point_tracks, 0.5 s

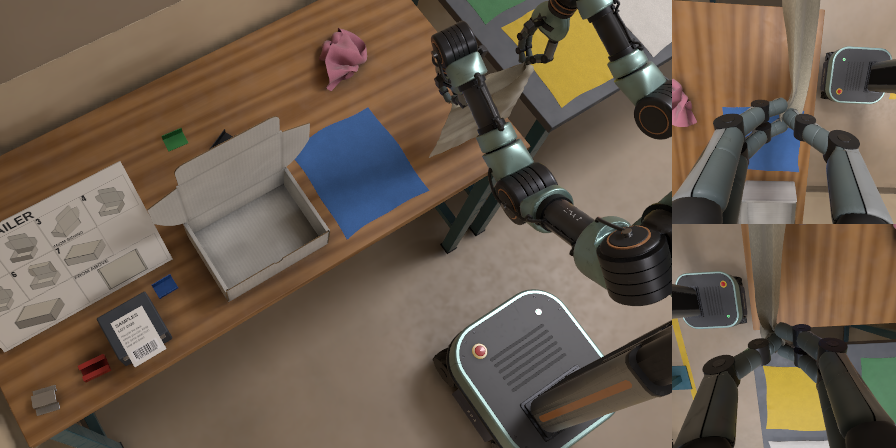R 435 -384 1674, -26 48 84, -54 -79 28, 0, tips 0 -11 144, 12 -1 146, -12 -1 145. L 259 -283 1622, 14 25 96, 54 79 -29, 0, tips 0 7 145, 12 -5 146, -12 -3 146. Base. Camera 2476, 6 -37 -93
0: (552.3, 17.3, 1.573)
1: (528.5, 58.0, 1.672)
2: (523.1, 51.6, 1.677)
3: (0.000, -0.011, 0.144)
4: (0.012, -0.001, 0.146)
5: (-0.012, -0.001, 0.145)
10: (452.7, 70.5, 1.507)
11: (454.8, 98.2, 1.619)
12: (449.5, 91.5, 1.625)
13: (0.000, 0.007, 0.145)
14: (0.012, -0.005, 0.146)
15: (-0.012, -0.003, 0.146)
base: (0.000, 0.000, 0.000)

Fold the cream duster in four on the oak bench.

0: (540.9, -0.3, 1.569)
1: (519.1, 40.8, 1.669)
2: (513.8, 34.5, 1.675)
3: (0.000, 0.015, 0.129)
4: (0.012, -0.021, 0.133)
5: (-0.012, -0.019, 0.134)
10: (444.1, 51.3, 1.506)
11: (444.8, 81.3, 1.618)
12: (439.5, 74.6, 1.623)
13: (0.000, -0.019, 0.128)
14: (0.012, 0.017, 0.134)
15: (-0.012, 0.017, 0.134)
